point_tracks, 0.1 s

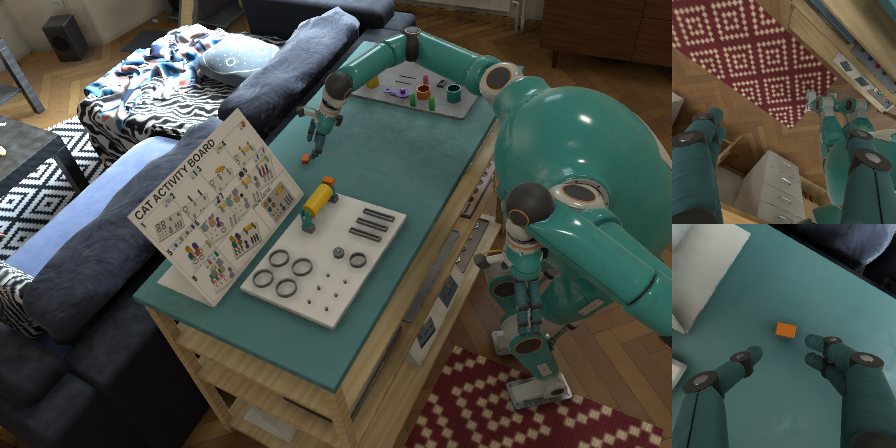R -64 -226 1699, -31 56 77, -2 -81 58, 46, tips 0 -33 145, 12 31 146, -12 31 147. L 334 129 1083, 14 68 72, -8 -72 69, 126, tips 0 75 145, 12 -74 147, -12 -74 147. Base. Camera 1923, -14 -68 -72
0: (324.9, 115.9, 1.607)
1: (312.8, 153.5, 1.680)
2: (312.8, 136.7, 1.719)
3: (0.000, -0.033, 0.145)
4: (0.012, 0.031, 0.146)
5: (-0.012, 0.031, 0.147)
10: (521.6, 251.1, 0.996)
11: (505.0, 262.7, 1.133)
12: (527.9, 326.2, 1.032)
13: (0.000, 0.075, 0.145)
14: (0.012, -0.074, 0.147)
15: (-0.012, -0.074, 0.147)
base: (0.000, 0.000, 0.000)

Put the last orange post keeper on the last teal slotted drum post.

0: (317.0, 112.9, 1.604)
1: (311.4, 152.5, 1.677)
2: (311.2, 136.3, 1.718)
5: (-0.012, 0.031, 0.146)
10: (521.5, 251.3, 0.996)
11: (504.9, 262.8, 1.133)
12: (527.8, 326.4, 1.032)
